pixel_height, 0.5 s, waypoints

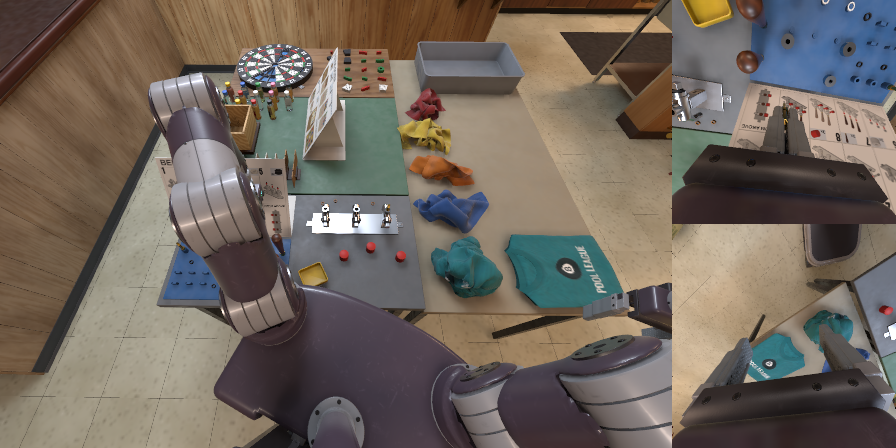R 553 560 97, 0 100 0, -91 0 42, 94. L -259 725 455, -2 100 1, -100 -2 1, 8. Base. Head 25 60. Camera 921, 0 87 50, 100 0 0

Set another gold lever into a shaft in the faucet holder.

R619323360500500500500 L317201189500501498499 B500500500
